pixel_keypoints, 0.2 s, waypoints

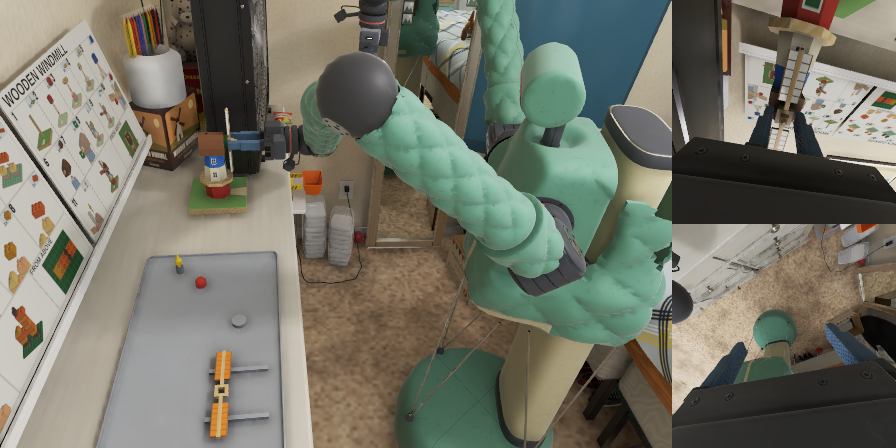R 84 -397 1300, -4 79 61, 15 -60 79, 110. L -243 -196 1170, -99 4 -14, 13 61 -78, 29. Base. Camera 1714, 5 -79 -61

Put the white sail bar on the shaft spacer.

R535204500528288500533261500 L448374499397384498397367503 B500500500
